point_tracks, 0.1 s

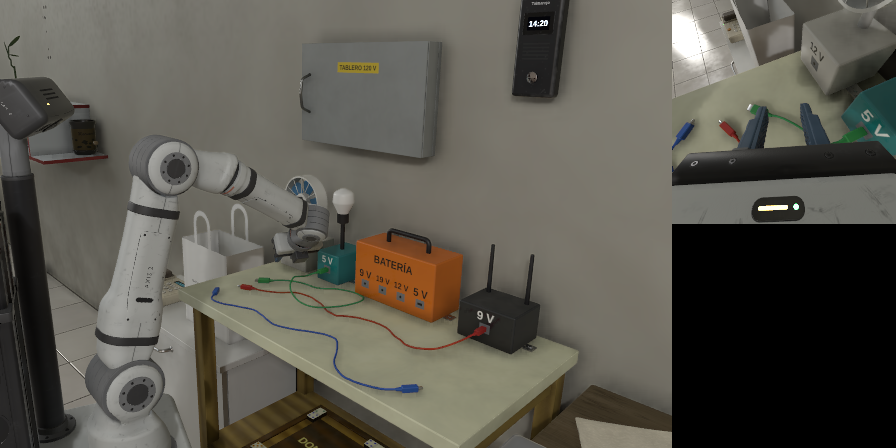R -126 82 1430, -33 37 87, 91 -10 39, 39. Camera 551, 2 -96 -27
0: (298.9, 238.6, 1.326)
1: (274.9, 256.4, 1.419)
2: (296.7, 253.7, 1.442)

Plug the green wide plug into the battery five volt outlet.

0: (300.7, 238.8, 1.335)
1: (271.3, 257.9, 1.415)
2: (291.5, 254.0, 1.446)
